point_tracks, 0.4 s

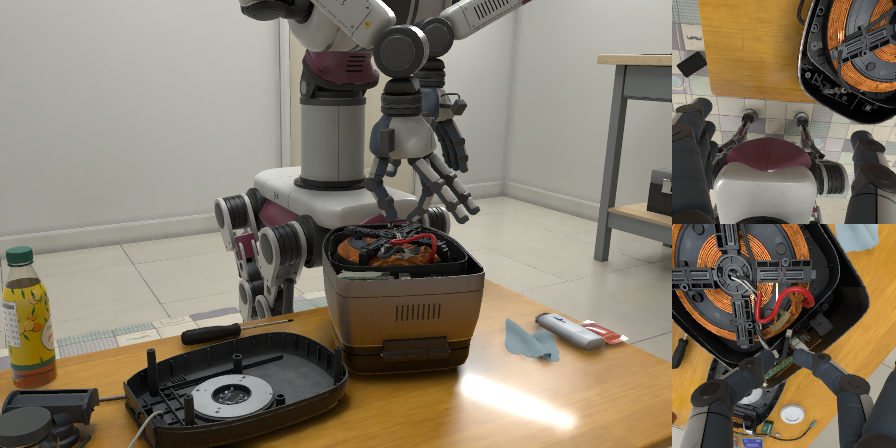R 99 -19 957, 3 95 31, 86 13 -49, 16, tips 0 -18 145, 23 103 129, 0 16 147, -23 102 129. L 170 -111 1210, -1 97 26, -88 12 -45, 126, tips 0 76 145, 23 -74 147, 0 -74 147, -23 -74 147. Camera 477, 1 -97 -26
0: (400.8, 131.1, 0.920)
1: (390.0, 209.1, 0.966)
2: (411.8, 212.0, 0.948)
3: (0.000, -0.018, 0.145)
4: (0.023, 0.103, 0.129)
5: (0.000, 0.016, 0.147)
6: (-0.023, 0.102, 0.129)
10: (426.9, 100.6, 1.179)
11: (391.8, 167.6, 1.177)
12: (454.9, 161.9, 1.243)
13: (0.000, 0.076, 0.145)
14: (0.023, -0.074, 0.147)
15: (0.000, -0.074, 0.147)
16: (-0.023, -0.074, 0.147)

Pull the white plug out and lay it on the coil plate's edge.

0: (385.1, 157.2, 0.898)
1: (390.1, 227.9, 0.965)
2: (409.3, 232.1, 0.941)
4: (0.023, 0.103, 0.128)
10: (427.0, 100.6, 1.179)
11: (391.9, 167.6, 1.177)
12: (454.9, 161.9, 1.243)
